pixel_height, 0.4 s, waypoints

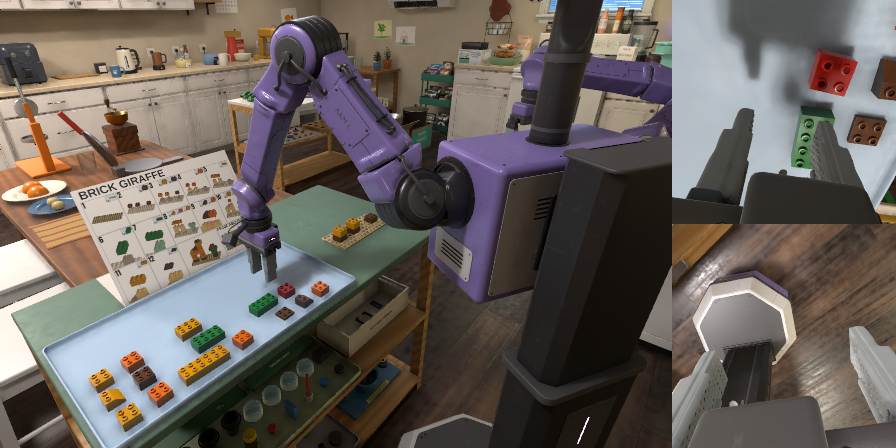R 501 327 1049, 0 100 0, 94 0 33, 94. L -183 543 801, 0 100 1, 75 0 -67, 45. Base. Camera 618, -1 46 89, 100 2 0

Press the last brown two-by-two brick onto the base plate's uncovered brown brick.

R524148291500500500500 L207308071499501500500 B500500500
